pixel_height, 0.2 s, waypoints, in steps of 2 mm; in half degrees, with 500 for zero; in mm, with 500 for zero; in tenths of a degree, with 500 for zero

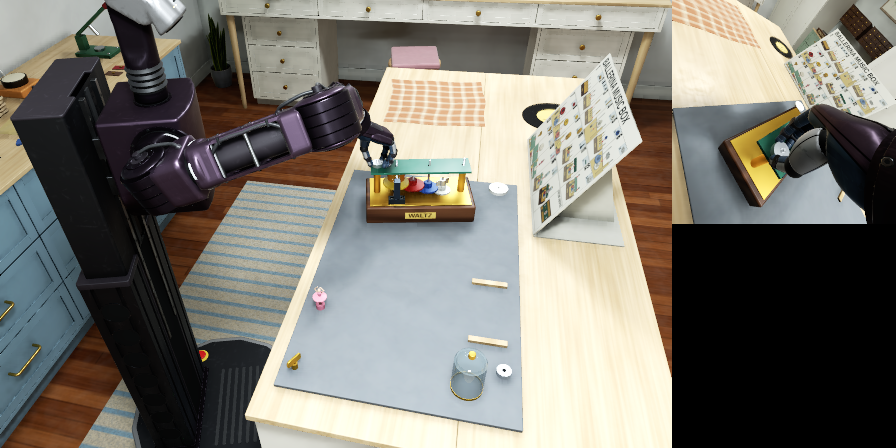R 62 683 1046, 0 100 1, 93 0 36, 17, tips 13 25 104, 18 54 105, 3 56 106, -11 49 102, -23 51 92. Base. Camera 1704, -3 64 77, 100 5 0

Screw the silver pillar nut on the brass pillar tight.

R376160511499535500486t501522492i499487496m501491497r500500500l500500500 B500499500
